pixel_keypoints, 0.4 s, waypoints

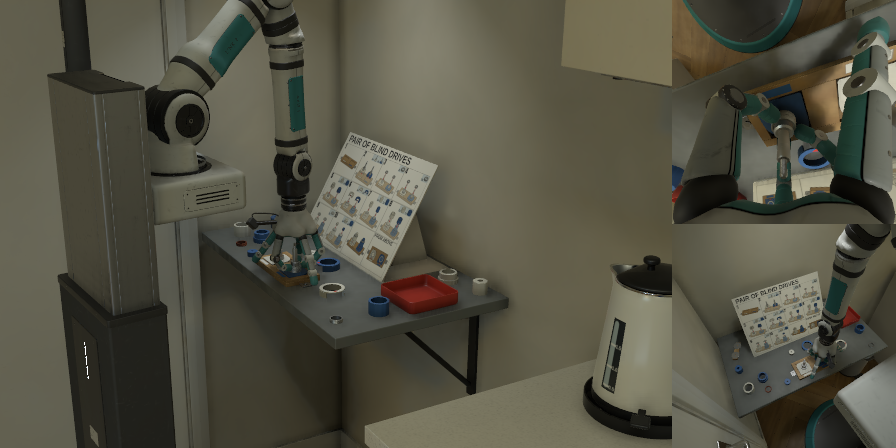R -96 105 2157, 1 95 31, 71 -22 67, 25, tips 0 -21 132, 104 -34 137, 12 17 132, -12 17 132, -98 -32 141. Base. Camera 792, -1 -95 -31

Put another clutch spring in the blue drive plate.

R458493500453568501465562499t500501499i500500500m499499500r501498499l500500500 B500500500
